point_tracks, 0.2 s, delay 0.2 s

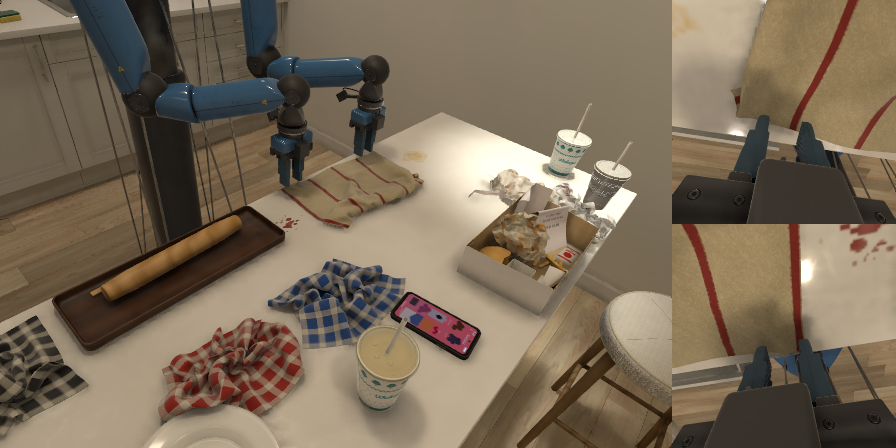R -113 -116 1089, -9 78 62, -68 41 -61, 32. L 78 -215 1241, -9 77 63, -68 41 -60, 32. Base. Camera 1560, 9 -77 -63
0: (291.1, 133.4, 1.015)
1: (297.6, 173.2, 1.105)
2: (282.2, 180.4, 1.074)
10: (368.1, 108.1, 1.166)
11: (356.5, 150.4, 1.225)
12: (368.2, 144.8, 1.257)
base: (0.000, 0.000, 0.000)

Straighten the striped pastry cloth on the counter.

0: (289.9, 140.9, 1.029)
1: (296.5, 179.5, 1.120)
2: (281.4, 186.8, 1.089)
10: (366.7, 115.1, 1.180)
11: (355.2, 156.6, 1.239)
12: (366.8, 151.0, 1.271)
